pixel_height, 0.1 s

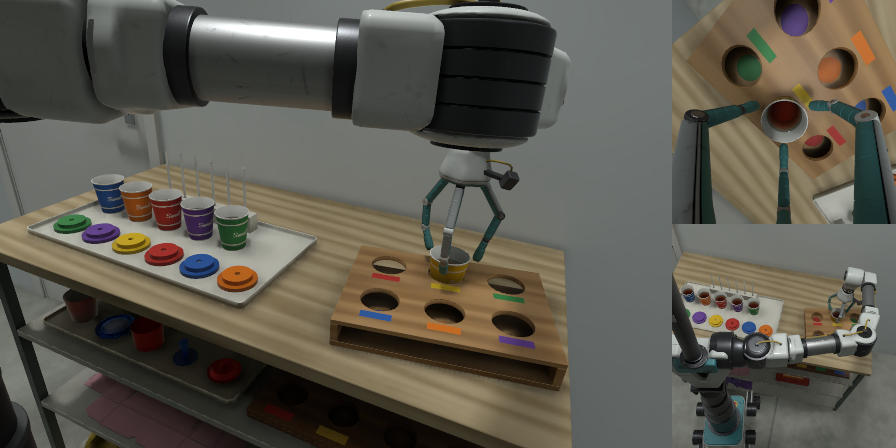R 224 387 692, 0 100 0, -100 -1 -8, 85, tips 0 -49 200, 43 25 200, -42 24 200. Base. Camera 478, 2 43 90, 100 -5 0

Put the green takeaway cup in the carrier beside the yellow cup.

R435237120500500500501t500500500i501500500m499501500 B500500500
